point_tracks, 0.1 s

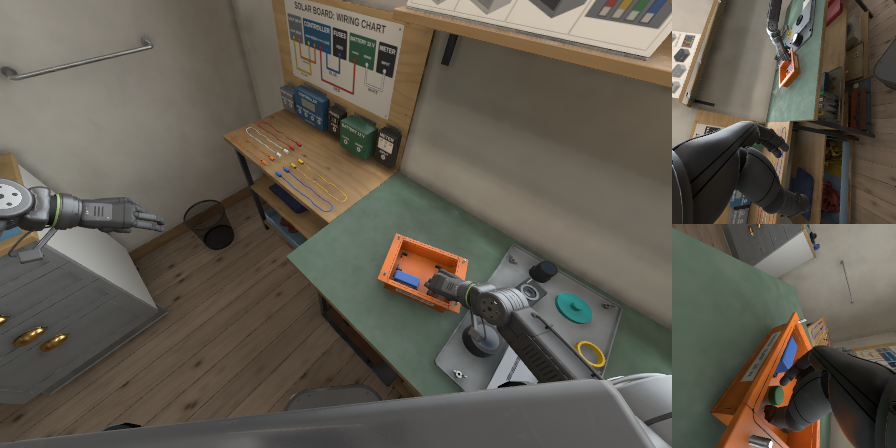R 285 185 691, 21 27 94, -86 -41 31, 18, tips 13 18 105, 13 61 106, 5 37 61, -9 34 52, -19 34 47. L -439 9 555, -7 22 97, -98 14 -10, 56, tips 13 -5 105, 20 -74 106, 5 -74 106, -8 -34 55, -18 -33 50. Base. Head -5 52. Camera 1535, 0 -61 -79
0: (445.0, 287.4, 0.578)
1: (442.6, 291.9, 0.685)
2: (429.2, 285.2, 0.697)
3: (0.013, 0.018, 0.105)
4: (0.013, 0.061, 0.106)
5: (0.005, 0.037, 0.061)
6: (-0.009, 0.034, 0.052)
7: (-0.019, 0.034, 0.047)
10: (94.8, 213.0, 0.438)
11: (123.6, 229.3, 0.551)
12: (159.4, 224.6, 0.559)
13: (0.013, -0.005, 0.105)
14: (0.020, -0.074, 0.106)
15: (0.005, -0.074, 0.106)
16: (-0.008, -0.034, 0.055)
17: (-0.018, -0.033, 0.050)
base: (0.000, 0.000, 0.000)
head: (-0.088, 0.911)

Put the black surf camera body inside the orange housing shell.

0: (453.8, 281.3, 0.551)
1: (450.2, 287.3, 0.658)
2: (435.3, 279.9, 0.670)
3: (0.013, 0.014, 0.105)
4: (0.013, 0.065, 0.106)
5: (0.005, 0.037, 0.062)
6: (-0.009, 0.035, 0.053)
7: (-0.018, 0.033, 0.048)
10: (94.6, 213.1, 0.438)
11: (123.4, 229.3, 0.551)
12: (159.4, 224.6, 0.558)
